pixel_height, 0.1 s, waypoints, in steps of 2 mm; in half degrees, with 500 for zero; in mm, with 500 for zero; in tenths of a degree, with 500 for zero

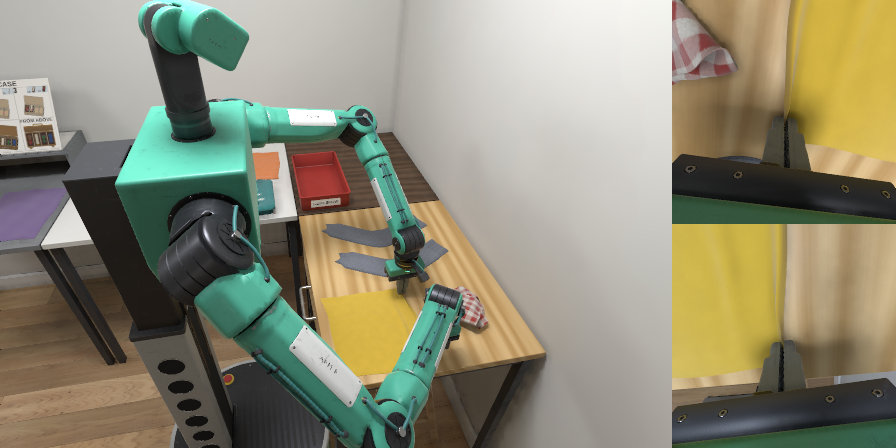R 250 925 614, -1 100 -1, 97 1 25, 3. L 202 925 845, 0 100 1, -97 1 -23, 3. Base. Camera 1739, 0 62 79, 100 1 0

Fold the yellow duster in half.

R429353406500500500499 L400289406500500500501 B500500500
